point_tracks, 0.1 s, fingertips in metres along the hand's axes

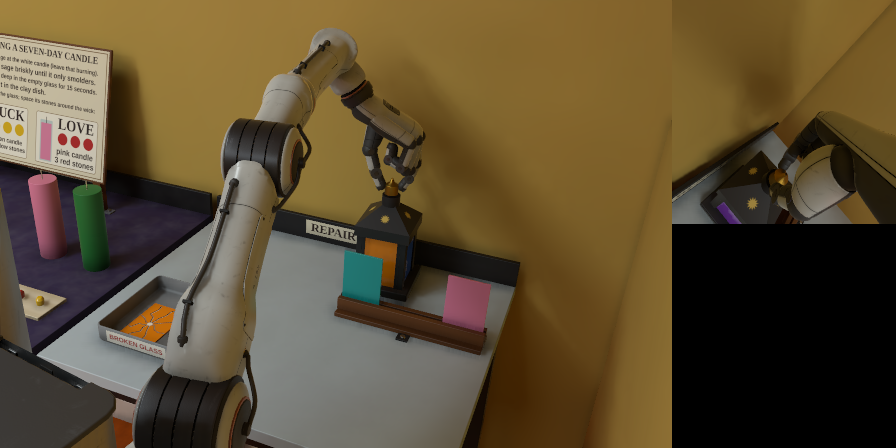R 114 -86 1431, -5 88 46, 100 7 -3, 9, tips 21 47 176, 22 90 177, 10 64 89, -14 60 80, -31 59 72. Base. Camera 1667, 4 -89 -45
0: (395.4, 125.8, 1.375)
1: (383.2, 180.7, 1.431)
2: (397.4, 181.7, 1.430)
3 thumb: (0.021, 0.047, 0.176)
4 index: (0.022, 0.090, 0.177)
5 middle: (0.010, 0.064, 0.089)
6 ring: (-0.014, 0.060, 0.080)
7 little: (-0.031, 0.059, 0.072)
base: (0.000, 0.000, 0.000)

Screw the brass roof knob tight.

0: (395.5, 126.0, 1.378)
1: (385.4, 181.1, 1.433)
2: (395.1, 182.1, 1.431)
3 thumb: (0.025, 0.061, 0.172)
4 index: (0.023, 0.080, 0.174)
